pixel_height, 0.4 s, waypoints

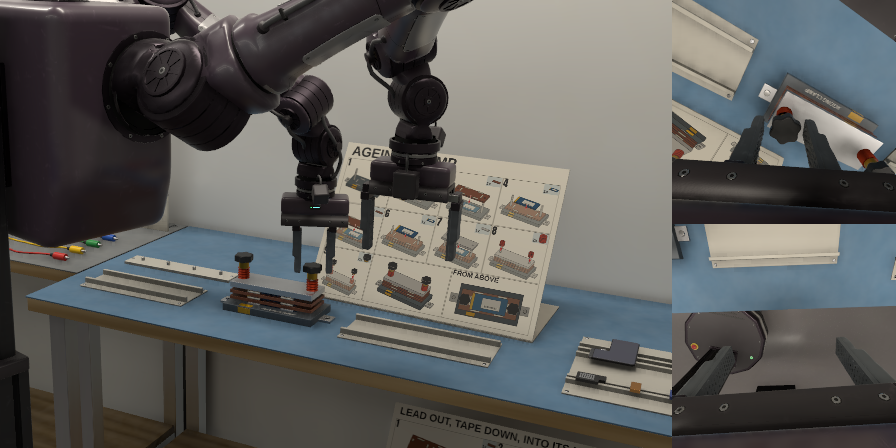R 115 346 1154, 0 100 0, 94 0 -34, 110. L -22 453 1377, 0 100 0, -100 0 -2, 42. Base. Camera 549, 1 27 96, 100 -4 0

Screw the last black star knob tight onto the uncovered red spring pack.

R407245202500500500500 L312264095500404500500 B500500500
